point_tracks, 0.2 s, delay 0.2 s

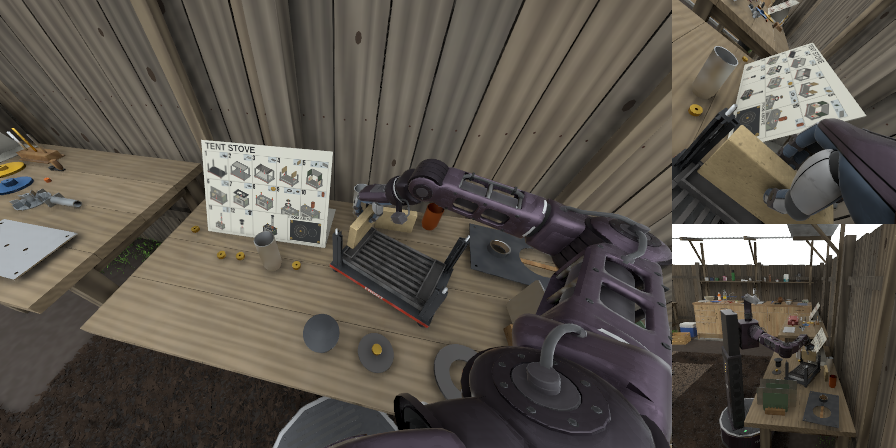R 78 -21 588, -7 59 81, -79 -52 31, 17, tips 12 23 104, 20 53 105, 5 53 105, -9 35 47, -18 35 43. Base. Head -22 46. Camera 1306, 0 -69 -72
0: (374.3, 181.3, 0.491)
1: (370.7, 218.7, 0.582)
2: (358.9, 211.5, 0.594)
3: (0.012, 0.023, 0.104)
4: (0.020, 0.053, 0.105)
5: (0.005, 0.053, 0.105)
6: (-0.009, 0.035, 0.047)
7: (-0.018, 0.035, 0.043)
base: (0.000, 0.000, 0.000)
head: (-0.381, 0.801)

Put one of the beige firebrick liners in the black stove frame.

0: (373.0, 190.0, 0.507)
1: (367.3, 223.5, 0.600)
2: (360.4, 219.2, 0.607)
3: (0.014, 0.041, 0.099)
4: (0.019, 0.045, 0.102)
5: (0.005, 0.045, 0.101)
6: (-0.009, 0.036, 0.047)
7: (-0.018, 0.034, 0.044)
